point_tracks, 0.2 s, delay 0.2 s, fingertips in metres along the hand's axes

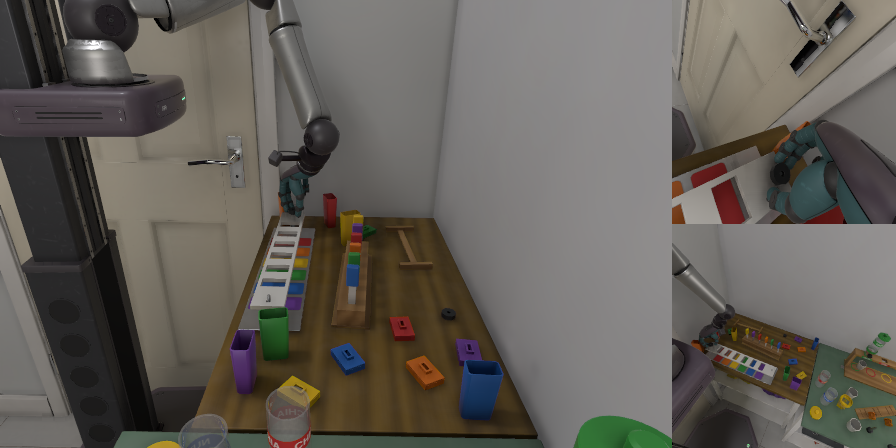R -108 -38 1087, -1 91 42, -57 -35 75, 29, tips 15 25 124, 24 69 125, 7 69 125, -10 41 63, -21 39 59. Camera 493, 1 -91 -42
0: (290.8, 163.0, 1.036)
1: (297.4, 211.4, 1.069)
2: (288.0, 205.2, 1.105)
3 thumb: (0.015, 0.025, 0.124)
4 index: (0.024, 0.069, 0.125)
5 middle: (0.007, 0.069, 0.125)
6 ring: (-0.010, 0.041, 0.063)
7 little: (-0.021, 0.039, 0.059)

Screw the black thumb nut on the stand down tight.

0: (292.1, 162.8, 1.036)
1: (303.0, 208.4, 1.086)
2: (284.0, 207.8, 1.088)
3 thumb: (0.016, 0.026, 0.124)
6 ring: (-0.010, 0.041, 0.065)
